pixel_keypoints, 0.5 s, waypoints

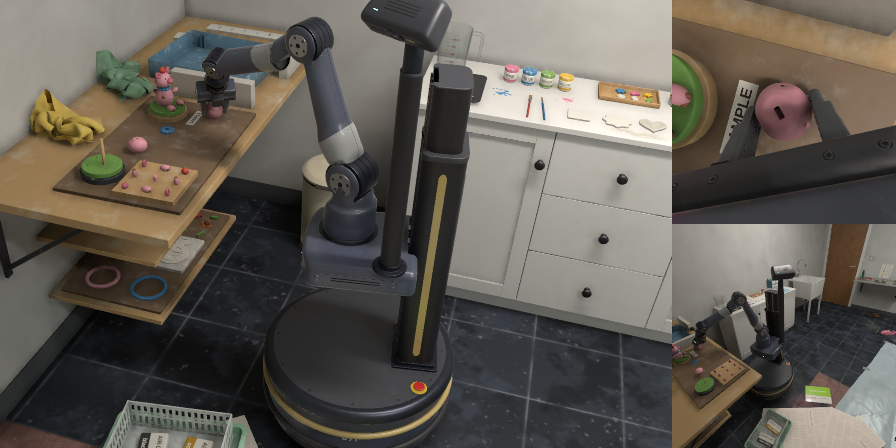R -366 -344 2301, -19 43 88, 95 -13 27, 52. Base. Camera 1095, 5 -82 -57

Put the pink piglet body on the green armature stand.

R379286496367323496388320495 B500500500
